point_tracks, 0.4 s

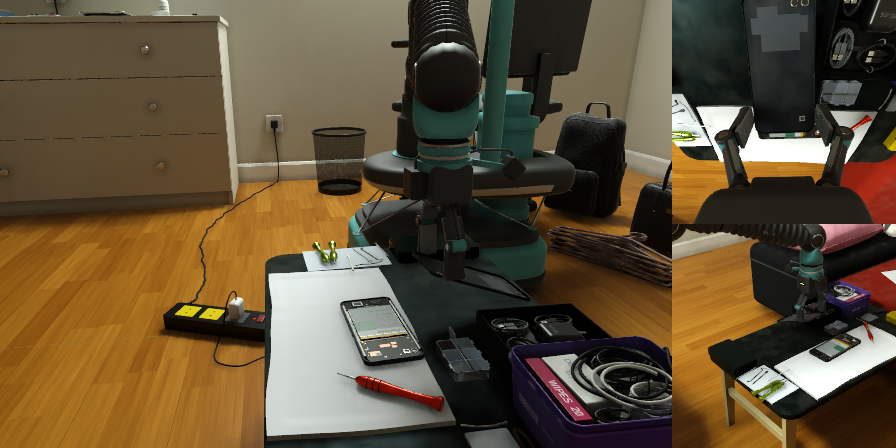R 137 49 652, 3 95 32, 20 31 -93, 77. Camera 350, -2 -95 -32
0: (441.9, 171.1, 0.613)
1: (425.0, 246.5, 0.698)
2: (453.8, 274.5, 0.607)

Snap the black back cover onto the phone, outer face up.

0: (503.0, 135.5, 0.621)
1: (443.0, 209.8, 0.688)
2: (478.5, 232.0, 0.600)
